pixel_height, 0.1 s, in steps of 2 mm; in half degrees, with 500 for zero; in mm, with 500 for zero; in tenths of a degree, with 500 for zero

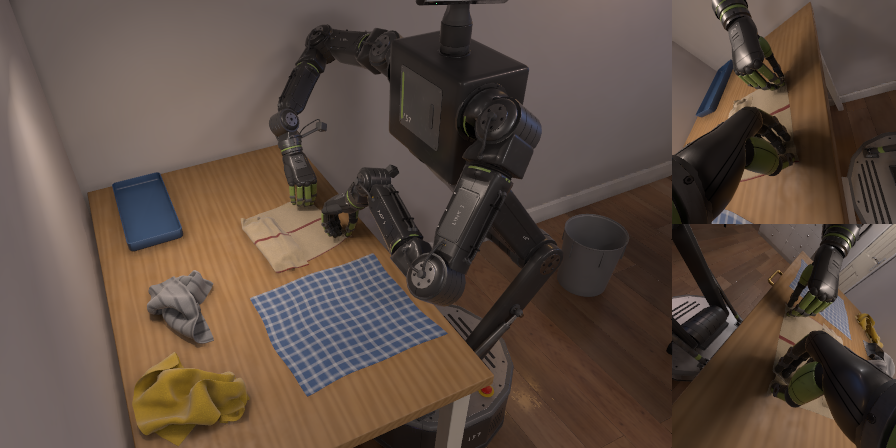R -110 876 1269, 0 100 -1, 40 -1 -91, 14, tips 15 24 125, 21 53 126, 4 52 125, -13 48 121, -28 54 109. L -12 876 1130, -1 100 0, 76 0 -65, 11, tips 15 -34 125, 21 -67 125, 4 -52 126, -13 -52 122, -28 -53 109. Base. Camera 1672, -2 60 80, 100 4 0

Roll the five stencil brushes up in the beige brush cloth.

R308201396500500499493t501502500i500494499m500495500r500499500l501495500 L342230395500500500489t500494499i500500500m500505499r500504500l500504500
